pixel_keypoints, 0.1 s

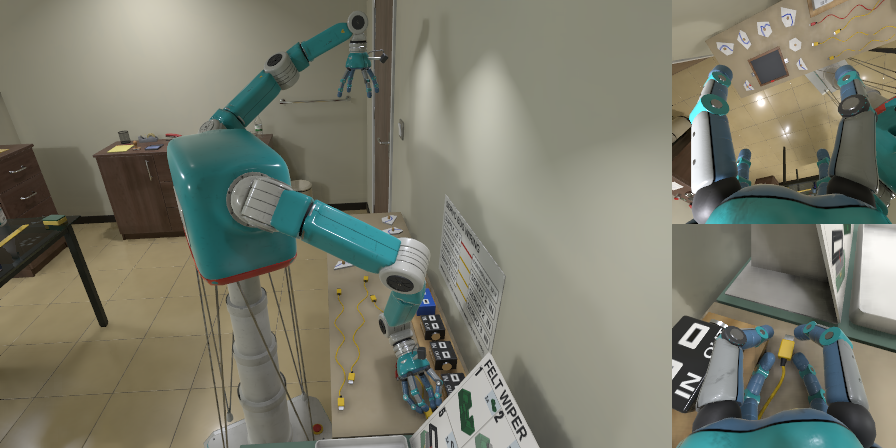R 226 441 969, 32 82 -47, -77 52 38, 35, tips 0 -24 124, 24 0 123, 0 24 123, -24 0 124. L 78 -456 1370, 4 89 45, 44 39 -81, 126, tips 0 73 123, 73 0 123, 0 -73 123, -73 0 123. Base. Camera 868, -4 -89 -45

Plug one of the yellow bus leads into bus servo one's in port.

R574697500603764495581775501t500499500i501500500m500500500r499500500 L521246500 B500500500
